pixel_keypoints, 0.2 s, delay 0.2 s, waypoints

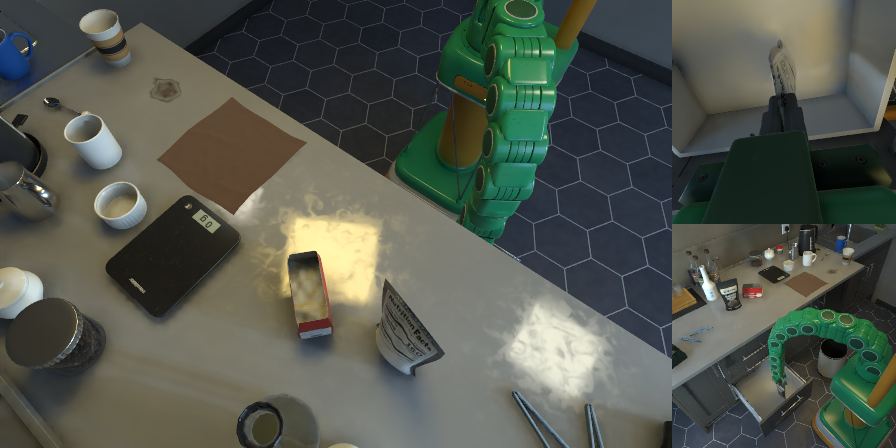R 351 171 1351, 1 47 88, -78 -55 30, 6. Camera 1674, -1 -48 -88

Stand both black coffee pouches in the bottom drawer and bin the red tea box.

R617560507611584507607580505
